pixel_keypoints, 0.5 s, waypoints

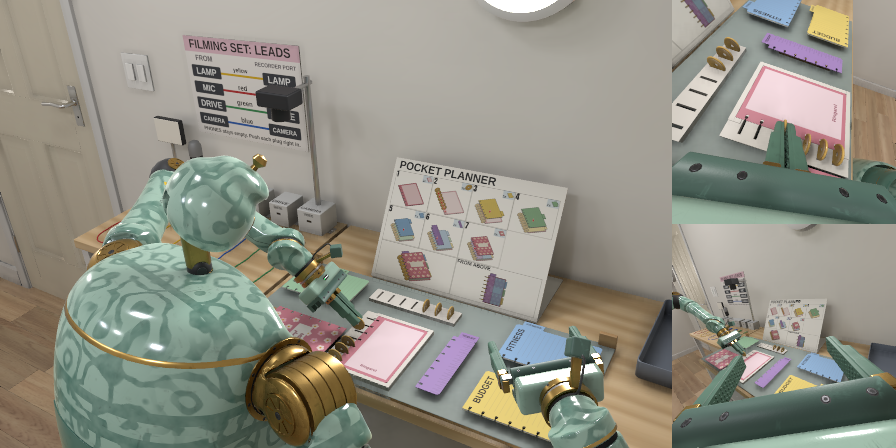R 292 176 1008, -5 -41 91, 98 -19 -3, 110. L 40 202 1467, 70 71 2, -43 46 -78, 2. Base. Camera 1739, -7 -88 -48

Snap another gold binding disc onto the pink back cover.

R724754500 L474582502510647498514641494
